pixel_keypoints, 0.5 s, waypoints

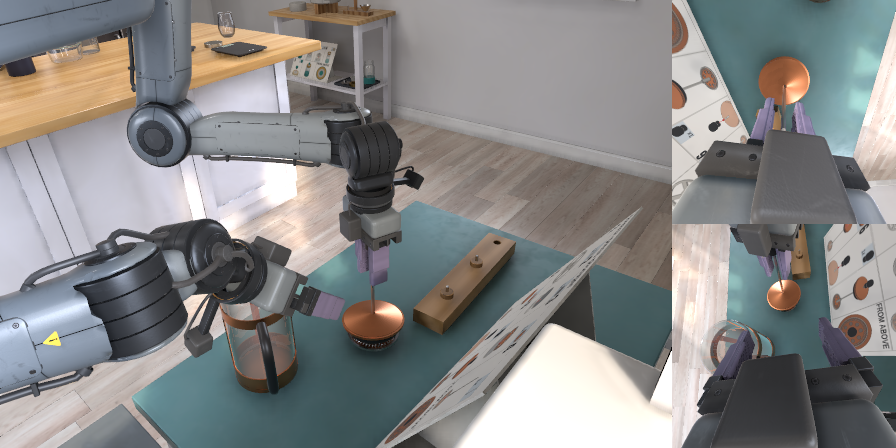R -44 90 656, 47 28 84, 80 28 -53, 94. L 58 73 801, 6 84 53, -45 -45 77, 28. Base. Camera 636, -6 -85 -53

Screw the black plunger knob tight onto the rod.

R410575500 L532470501525551508545582493 B500500500
